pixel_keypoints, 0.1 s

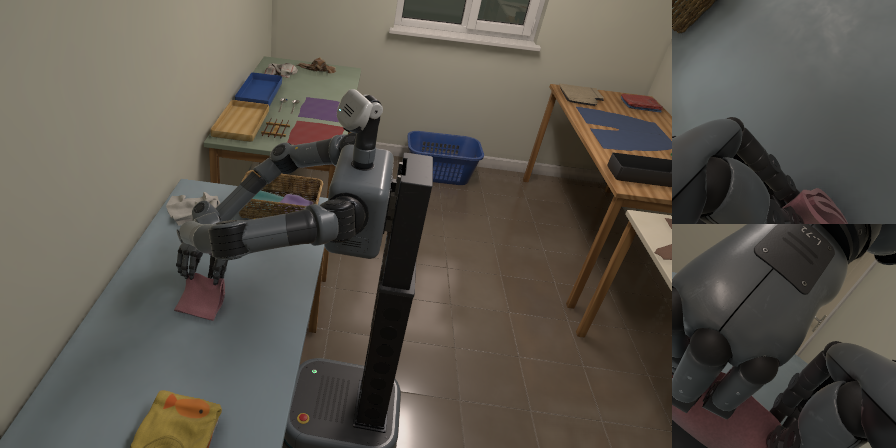R -484 167 1819, -16 98 14, -14 12 -98, 3, tips 16 35 124, 24 55 126, 6 54 127, -13 47 121. L -392 183 1813, -14 98 15, -8 14 -99, 4, tips 15 -30 125, 24 -49 124, 6 -51 125, -13 -49 121. Base. Camera 2098, 9 -82 -57

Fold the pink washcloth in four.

R362521520358573510357573515t505533486i498481491m500486493r500500500 L389528520383581515384580509t506464485i498518492m500511494r500501500 B500500500
